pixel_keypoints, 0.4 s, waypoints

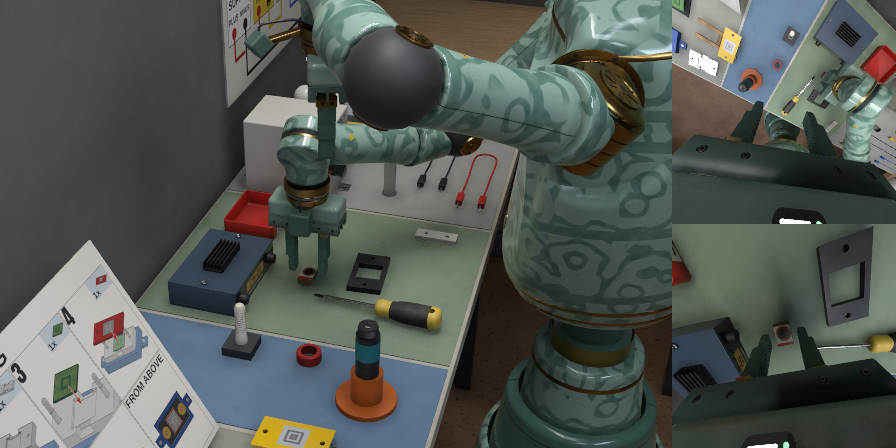R -44 62 1550, 0 85 52, 96 15 -24, 37. L -12 -110 1252, -1 85 53, -3 -53 85, 56. Base. Camera 900, 1 -85 -52

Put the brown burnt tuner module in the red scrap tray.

R471473506454565506489574506 L490236500 B500500500
